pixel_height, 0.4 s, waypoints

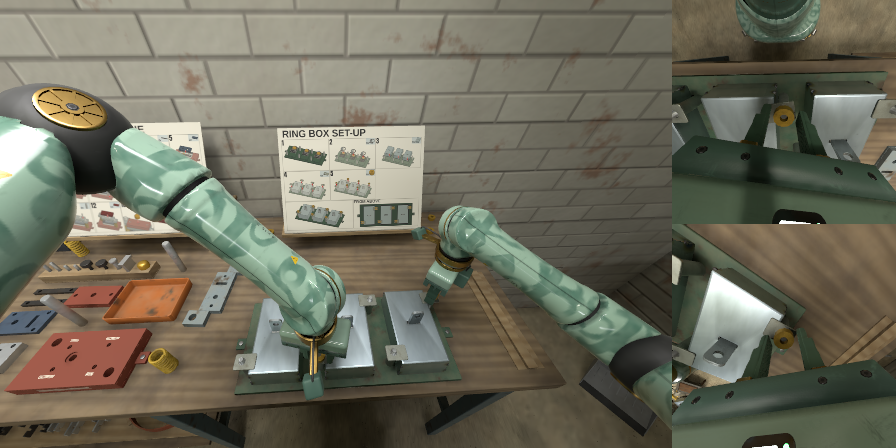R 235 486 309, -1 100 0, 65 0 76, 36. L -34 491 175, -1 100 2, -98 -1 19, 36. Base. Camera 572, 0 65 76, 100 0 0

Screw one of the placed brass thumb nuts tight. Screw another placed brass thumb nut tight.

R433292086501444500464 L318352082500447499464 B500500500
